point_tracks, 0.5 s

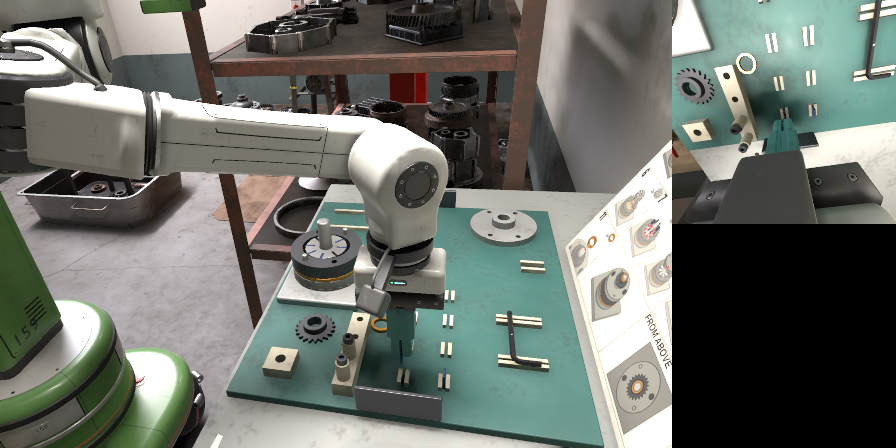R 79 140 590, 8 85 51, 97 4 -22, 2. Base. Camera 507, -8 -85 -52
0: (399.3, 258.1, 0.528)
1: (392.0, 339.2, 0.593)
2: (410.2, 340.8, 0.588)
base: (0.000, 0.000, 0.000)

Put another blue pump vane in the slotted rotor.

0: (360.8, 149.7, 0.543)
1: (357.8, 241.3, 0.606)
2: (374.5, 239.8, 0.605)
